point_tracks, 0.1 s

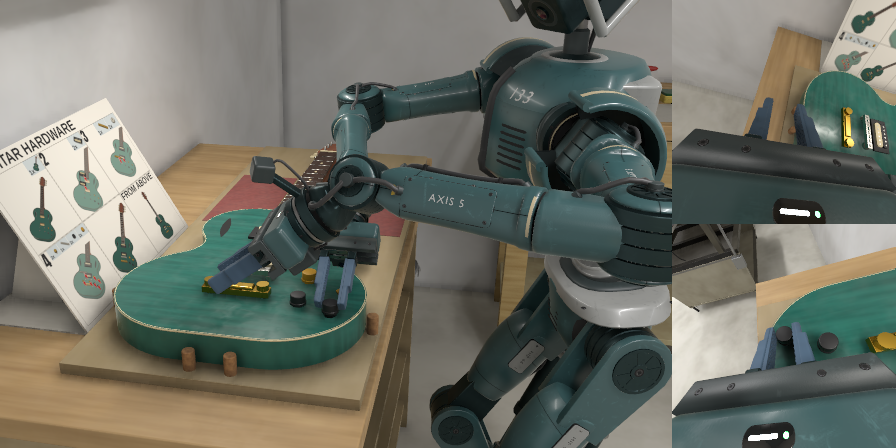R -7 107 1078, -16 84 -52, -98 -8 18, 23. L -135 62 918, -79 51 34, 15 -39 91, 31. Base. Camera 616, 1 -92 -39
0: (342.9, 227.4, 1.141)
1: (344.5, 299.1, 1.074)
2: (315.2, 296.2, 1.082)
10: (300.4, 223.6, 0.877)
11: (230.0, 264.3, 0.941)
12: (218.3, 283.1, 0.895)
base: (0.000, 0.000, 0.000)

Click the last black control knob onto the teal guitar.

0: (342.9, 229.1, 1.142)
1: (336.7, 300.1, 1.077)
2: (323.0, 298.8, 1.081)
